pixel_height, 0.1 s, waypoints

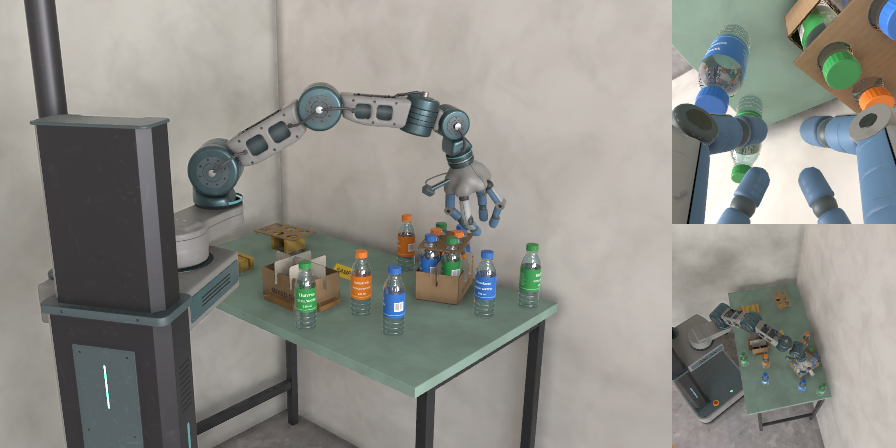R 335 486 1615, 33 93 16, 40 -29 87, 42, tips 0 -31 157, 30 0 157, 0 30 157, -30 0 157. Base. Camera 696, 0 29 96, 100 1 0

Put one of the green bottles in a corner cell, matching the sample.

R518223207495477486501t500500500i500500500m500500500r500500500 B500500500
